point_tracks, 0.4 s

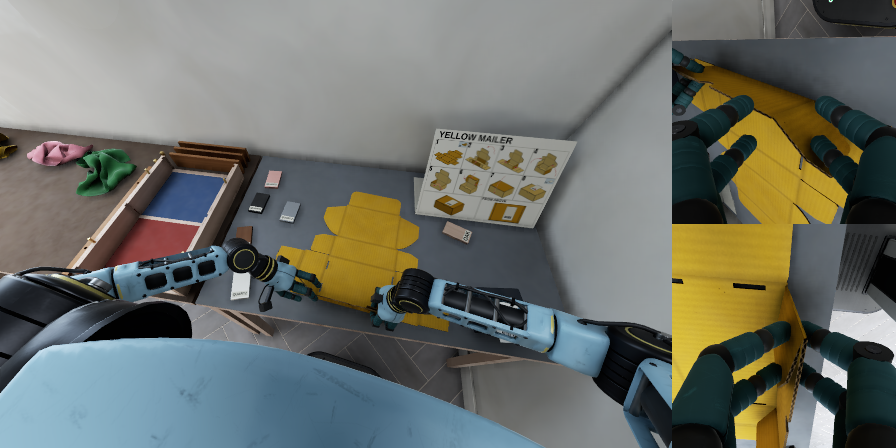R 120 238 666, -16 48 86, -18 84 -51, 0, tips 19 -1 127, 19 14 128, -19 12 128, -19 -8 125. L -80 186 668, 61 53 59, -77 21 60, 46, tips 19 31 131, 19 -31 131, -19 -31 131, -19 31 131. Base. Camera 1547, 0 -54 -84
0: (395.1, 300.5, 0.562)
1: (379.1, 305.9, 0.671)
2: (378.5, 313.3, 0.661)
3: (0.019, -0.001, 0.127)
4: (0.019, 0.014, 0.128)
5: (-0.019, 0.012, 0.128)
6: (-0.019, -0.008, 0.125)
10: (273.1, 272.5, 0.597)
11: (298.0, 290.9, 0.688)
12: (314.7, 289.9, 0.648)
13: (0.019, 0.031, 0.131)
14: (0.019, -0.031, 0.131)
15: (-0.019, -0.031, 0.131)
16: (-0.019, 0.031, 0.131)
base: (0.000, 0.000, 0.000)

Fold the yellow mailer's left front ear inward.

0: (395.1, 300.7, 0.563)
1: (379.1, 306.1, 0.671)
2: (378.5, 313.6, 0.661)
3: (0.019, 0.015, 0.118)
4: (0.019, -0.014, 0.112)
5: (-0.019, -0.013, 0.114)
6: (-0.019, 0.015, 0.109)
10: (291.7, 261.3, 0.611)
11: (313.7, 280.5, 0.702)
12: (331.0, 279.0, 0.663)
15: (-0.019, -0.032, 0.131)
16: (-0.019, 0.032, 0.131)
